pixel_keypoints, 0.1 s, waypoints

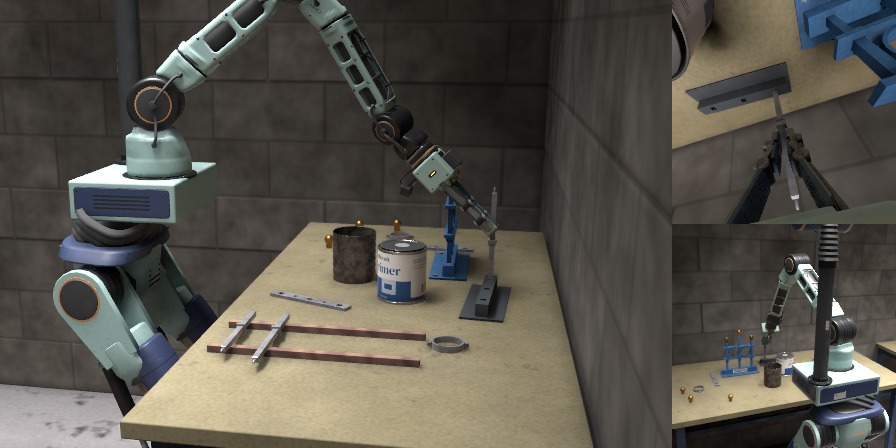R 308 2 1698, 69 73 -3, 27 -21 94, 9. Base. Camera 533, 0 -97 -23

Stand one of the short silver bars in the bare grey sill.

R609437500649503503650499498
